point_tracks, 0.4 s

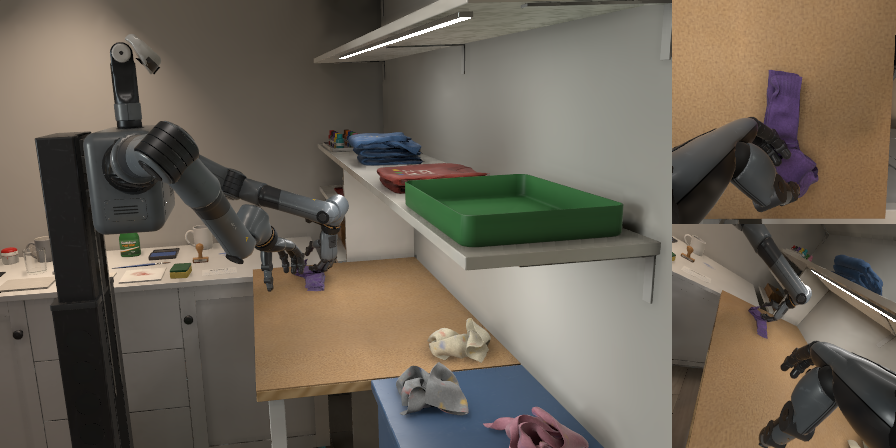R -144 135 1578, 11 92 37, 45 -37 81, 80, tips 17 -2 124, 28 95 124, 6 95 125, -17 95 121. L -85 121 2078, -58 40 71, -40 -90 18, 33, tips 17 -22 123, 26 -71 125, 6 -71 124, -15 -71 121. Base. Camera 1463, -4 -97 -22
0: (272.3, 232.8, 1.534)
1: (268.7, 284.5, 1.537)
2: (289.1, 267.2, 1.618)
3: (0.017, -0.002, 0.124)
4: (0.028, 0.095, 0.124)
5: (0.006, 0.095, 0.125)
6: (-0.017, 0.095, 0.121)
10: (330.5, 245.6, 1.993)
11: (307.0, 251.8, 2.083)
12: (313.1, 266.0, 2.073)
13: (0.017, -0.022, 0.123)
14: (0.026, -0.071, 0.125)
15: (0.006, -0.071, 0.124)
16: (-0.015, -0.071, 0.121)
base: (0.000, 0.000, 0.000)

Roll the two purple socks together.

0: (272.1, 232.8, 1.534)
1: (268.7, 284.5, 1.537)
2: (289.0, 267.2, 1.618)
4: (0.028, 0.094, 0.125)
5: (0.006, 0.095, 0.124)
10: (331.1, 244.3, 1.990)
11: (307.4, 250.1, 2.080)
12: (314.2, 265.6, 2.070)
13: (0.017, -0.018, 0.123)
14: (0.026, -0.075, 0.125)
15: (0.006, -0.075, 0.124)
16: (-0.015, -0.075, 0.121)
